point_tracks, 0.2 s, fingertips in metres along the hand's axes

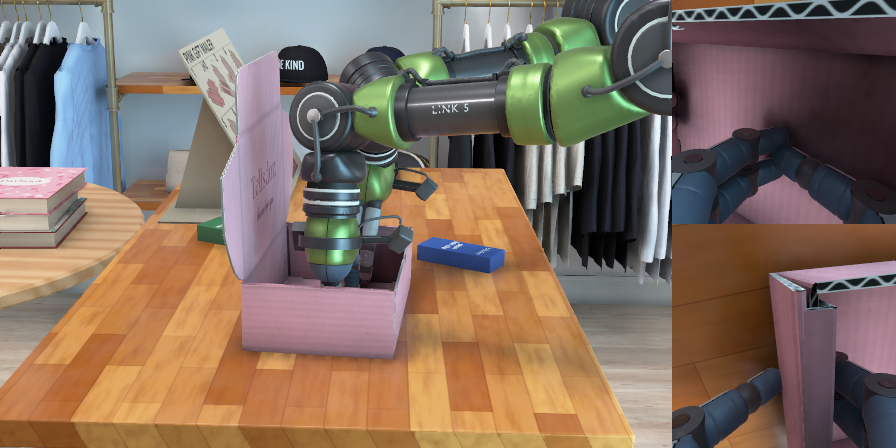R 29 56 1302, -13 98 13, -13 12 -98, 5, tips 0 -9 142, 12 13 146, -12 14 145. L 4 98 1163, 7 71 70, -14 70 -70, 0, tips 0 1 141, 12 -6 145, -12 -6 146. Base. Camera 422, 0 -96 -27
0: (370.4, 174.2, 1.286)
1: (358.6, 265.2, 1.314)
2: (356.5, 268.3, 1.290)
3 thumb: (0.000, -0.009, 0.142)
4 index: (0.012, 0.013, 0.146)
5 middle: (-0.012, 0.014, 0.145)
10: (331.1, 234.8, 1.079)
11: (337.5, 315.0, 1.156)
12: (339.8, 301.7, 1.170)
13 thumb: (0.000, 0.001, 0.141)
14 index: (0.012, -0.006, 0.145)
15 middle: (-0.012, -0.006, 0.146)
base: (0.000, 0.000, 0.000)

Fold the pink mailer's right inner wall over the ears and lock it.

0: (369.4, 167.7, 1.283)
1: (358.5, 258.9, 1.313)
2: (355.9, 262.4, 1.285)
3 thumb: (0.000, -0.011, 0.141)
4 index: (0.012, 0.016, 0.145)
5 middle: (-0.012, 0.017, 0.145)
10: (329.6, 183.8, 1.063)
11: (333.1, 287.6, 1.120)
12: (342.1, 238.4, 1.174)
13 thumb: (0.000, 0.040, 0.145)
14 index: (0.012, -0.035, 0.147)
15 middle: (-0.012, -0.037, 0.147)
